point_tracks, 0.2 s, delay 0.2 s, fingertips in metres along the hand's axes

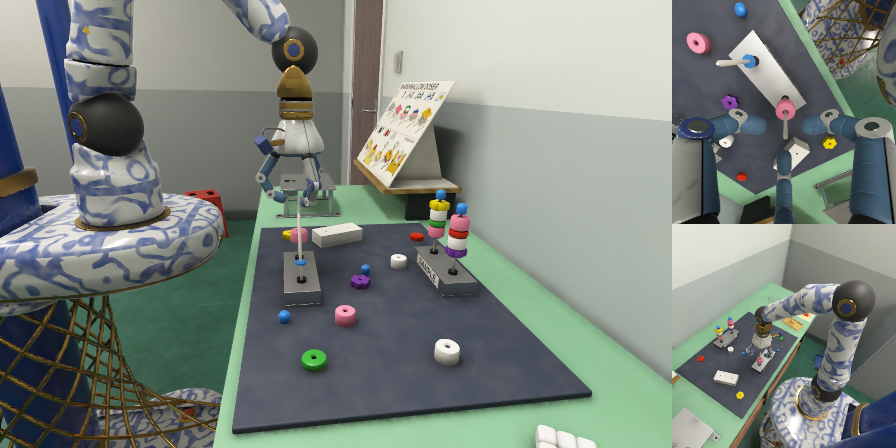R -69 -39 676, -1 94 34, -51 -30 81, 43, tips 0 -29 132, 25 14 132, -26 15 132. Base. Camera 353, 2 -94 -35
0: (296.0, 134.9, 0.635)
1: (305.0, 206.2, 0.651)
2: (290.5, 197.4, 0.702)
3 thumb: (0.000, -0.029, 0.132)
4 index: (0.025, 0.014, 0.132)
5 middle: (-0.026, 0.015, 0.132)
base: (0.000, 0.000, 0.000)

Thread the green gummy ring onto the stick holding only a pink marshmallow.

0: (297.7, 100.5, 0.569)
1: (306.6, 181.2, 0.583)
2: (292.1, 173.0, 0.637)
3 thumb: (0.000, -0.030, 0.133)
4 index: (0.026, 0.015, 0.132)
5 middle: (-0.026, 0.015, 0.133)
